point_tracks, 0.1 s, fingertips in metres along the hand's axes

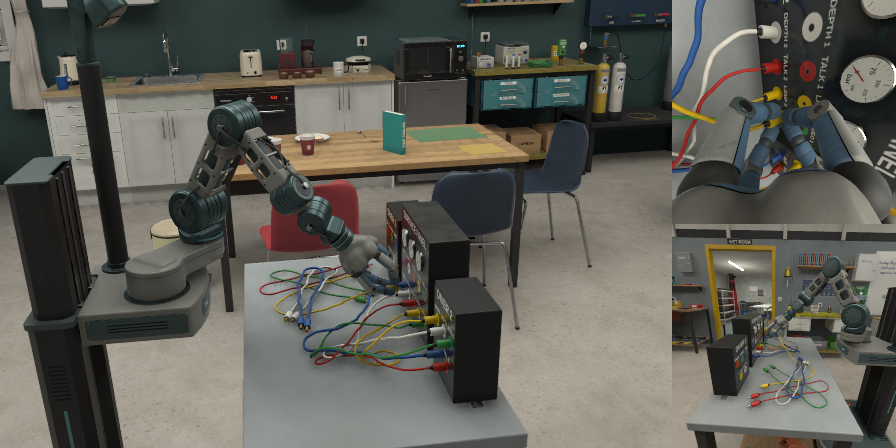R 137 142 1655, 72 62 32, 57 -26 -78, 9, tips 0 -19 158, 9 0 154, 0 9 154, -22 0 159. Base. Camera 862, -3 -94 -35
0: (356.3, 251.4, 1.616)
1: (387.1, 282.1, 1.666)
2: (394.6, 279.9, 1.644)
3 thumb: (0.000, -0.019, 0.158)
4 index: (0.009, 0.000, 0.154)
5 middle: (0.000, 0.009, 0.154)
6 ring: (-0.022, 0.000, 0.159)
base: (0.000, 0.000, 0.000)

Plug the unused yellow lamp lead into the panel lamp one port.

0: (360.8, 254.2, 1.619)
1: (394.7, 282.5, 1.664)
2: (399.7, 280.7, 1.648)
3 thumb: (0.000, 0.001, 0.147)
4 index: (-0.007, 0.000, 0.143)
5 middle: (0.000, -0.007, 0.143)
6 ring: (0.009, 0.001, 0.141)
